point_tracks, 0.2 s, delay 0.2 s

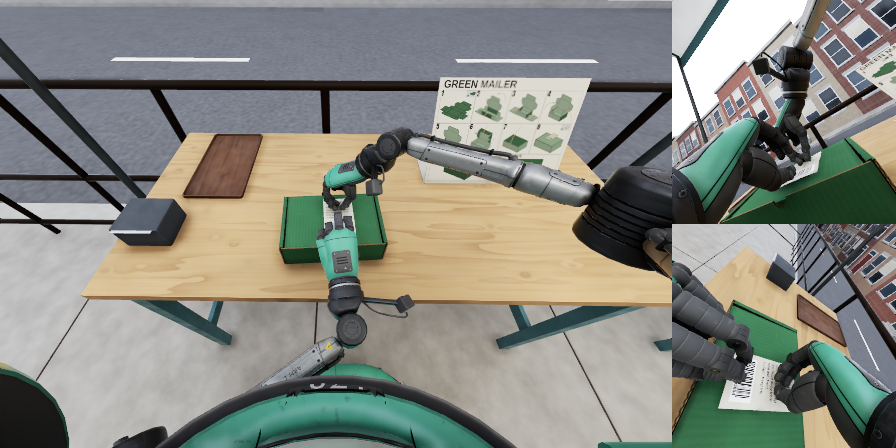R 8 -48 610, 0 59 80, -96 -23 17, 2, tips 15 38 123, 23 55 124, 6 55 124, -10 41 59, -22 40 54. L 16 9 539, -6 -38 92, 12 92 38, 15, tips 15 -32 125, 24 -62 125, 6 -61 125, -10 -40 66, -22 -39 60. Base. Head 0 49. Camera 553, 0 -60 -80
0: (338.7, 168.0, 0.514)
1: (342.2, 205.3, 0.608)
2: (333.9, 203.5, 0.612)
3: (0.015, 0.038, 0.123)
4: (0.023, 0.055, 0.124)
5: (0.006, 0.055, 0.124)
6: (-0.010, 0.041, 0.059)
7: (-0.022, 0.040, 0.054)
10: (347.6, 253.4, 0.428)
11: (342.8, 233.9, 0.546)
12: (341.1, 220.1, 0.533)
13: (0.015, -0.032, 0.125)
14: (0.024, -0.062, 0.125)
15: (0.006, -0.061, 0.125)
16: (-0.010, -0.040, 0.066)
17: (-0.022, -0.039, 0.060)
base: (0.000, 0.000, 0.000)
head: (-0.002, 0.849)

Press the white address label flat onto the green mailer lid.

0: (338.5, 170.4, 0.518)
1: (341.5, 207.0, 0.613)
2: (334.1, 205.5, 0.616)
3: (0.016, 0.042, 0.122)
5: (0.006, 0.054, 0.124)
7: (-0.021, 0.040, 0.054)
10: (309.8, 250.3, 0.400)
11: (317.6, 240.0, 0.522)
12: (317.2, 219.4, 0.510)
13: (0.015, -0.026, 0.125)
14: (0.024, -0.068, 0.125)
15: (0.006, -0.068, 0.125)
16: (-0.010, -0.040, 0.065)
